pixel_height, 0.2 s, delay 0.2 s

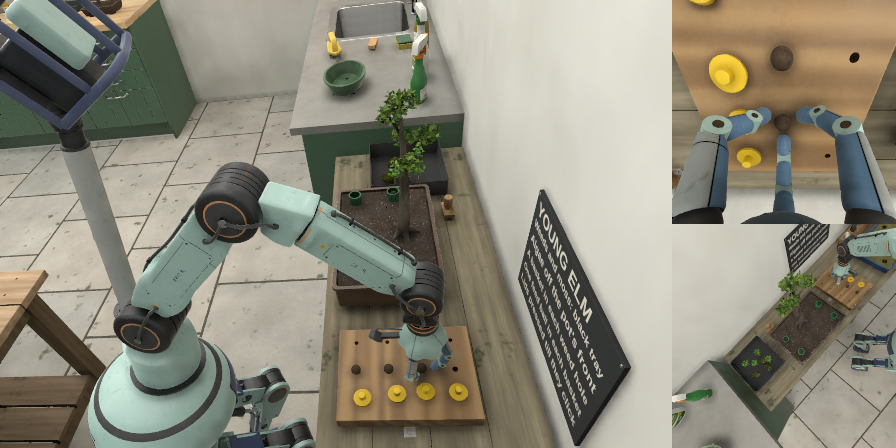R 76 861 470, 1 100 -1, 54 0 84, 34, tips 0 -25 146, 22 12 147, -22 12 147. Base. Camera 911, -8 68 73, 99 12 0

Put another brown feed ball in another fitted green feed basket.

R421364050500500500483t500510500i491495500m510494500 B500500500
